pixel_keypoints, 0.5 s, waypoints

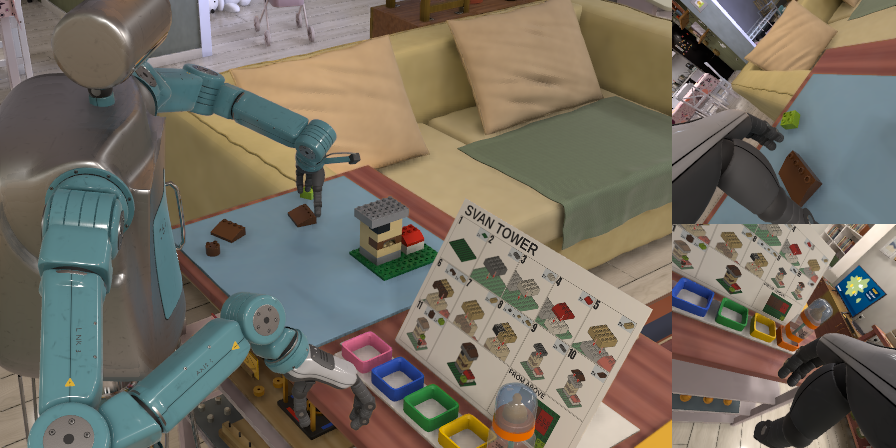R -9 282 1317, 0 87 50, 100 -4 7, 57, tips 15 10 124, 21 83 125, 4 83 125. L -56 -56 2051, 0 86 50, 27 49 -83, 96, tips 15 12 123, 21 -106 124, 4 -106 125. Base. Camera 1852, 1 -87 -50

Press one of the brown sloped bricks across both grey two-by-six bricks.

R493689500465788500520784500t500499500i500500500m500500500 L465393512476480513456447510t500500500i500500500m500500500 B500500500
